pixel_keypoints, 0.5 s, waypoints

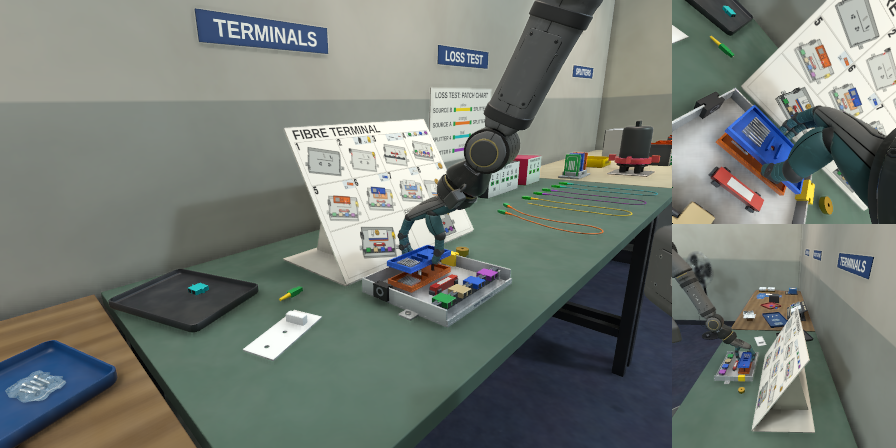R 152 53 674, 3 96 28, -66 -19 72, 46, tips 13 11 104, 20 70 106, 6 70 106. Base. Camera 292, -5 -96 -27

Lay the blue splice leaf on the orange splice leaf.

R587456506596561514572549498t501517497i499492500m500491499 B500500500
